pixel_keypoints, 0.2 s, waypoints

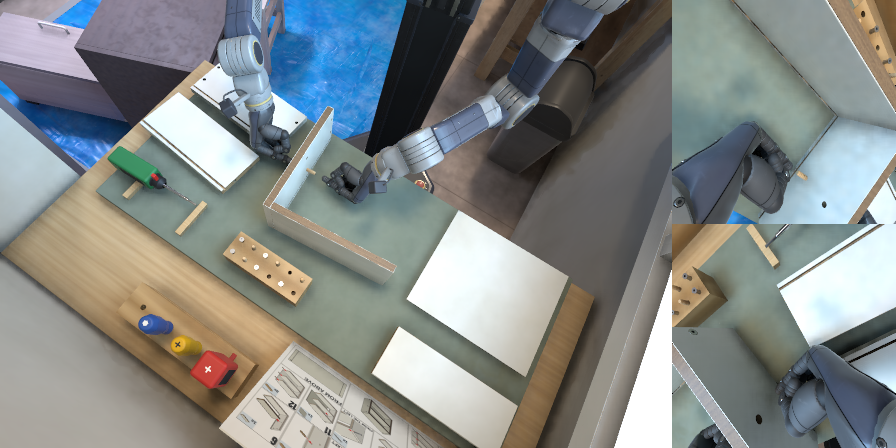R -102 -146 869, 73 57 37, -63 34 70, 0, tips 21 44 80, 18 48 124, 6 44 74, -10 41 67, -22 39 60. L -19 -102 861, -85 -29 43, -9 -74 -67, 0, tips 21 -44 80, 17 -48 125, 6 -44 75, -10 -40 66, -22 -39 60. Base. Camera 840, 7 -35 -93

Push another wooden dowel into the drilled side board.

R411349500457399500452405500i500500501m500500500r500500500l500500500 L538451501490425502491436502t500499500i500500500m500500500r500500500l500500500
